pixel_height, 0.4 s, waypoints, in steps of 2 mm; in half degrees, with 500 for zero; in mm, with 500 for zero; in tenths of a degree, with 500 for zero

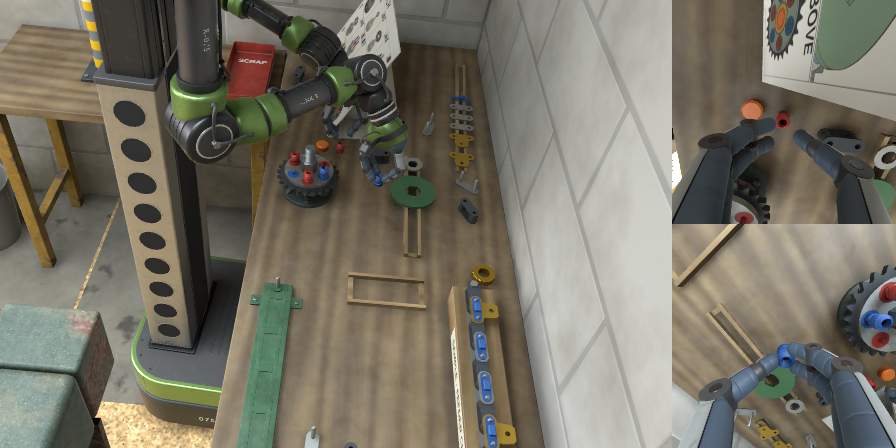R 171 944 1056, 1 100 0, -83 1 55, 9, tips 0 -14 145, 12 12 147, -12 13 146. L 97 1008 1280, 0 100 0, 100 0 0, 19, tips 0 19 145, 12 -17 147, -12 -17 147. Base. Camera 1894, 6 72 69, 100 -8 0

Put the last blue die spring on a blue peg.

R303141493500473501491t500507497i500494498m500495498 L342130442500499499501t500500500i500500500m500500500 B500500500
